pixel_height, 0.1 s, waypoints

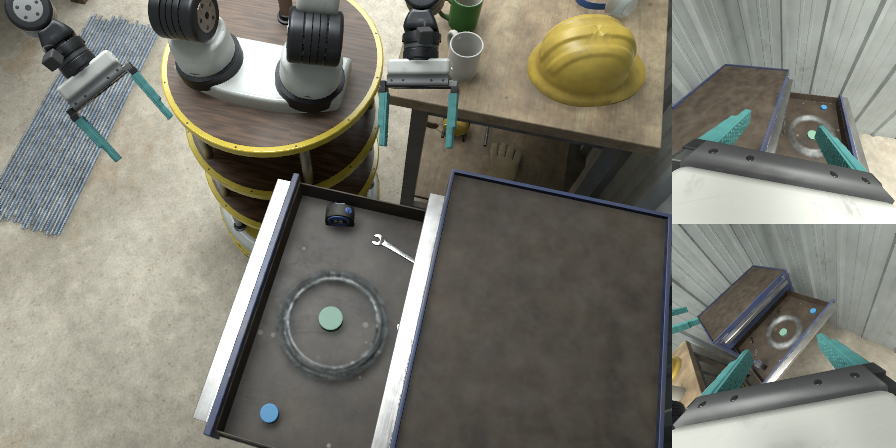R -393 884 603, 58 61 -54, -78 20 -60, 110. L 109 913 593, -6 51 -86, -96 20 19, 110. Camera 1328, -4 90 42, 100 4 0

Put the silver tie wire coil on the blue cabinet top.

R140133443 L397213337523474492456
